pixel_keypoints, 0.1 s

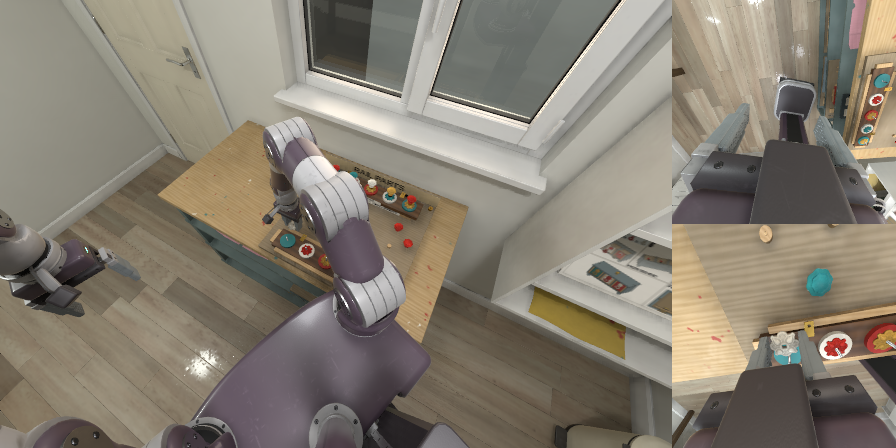R -158 1 936, 0 54 84, 87 42 -26, 40. L -451 129 493, 0 54 84, 73 -57 37, 94. Base. Head -43 57. Camera 880, 0 -54 -84

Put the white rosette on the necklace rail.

R450475494449500493461508496 L211560500300569500238627500
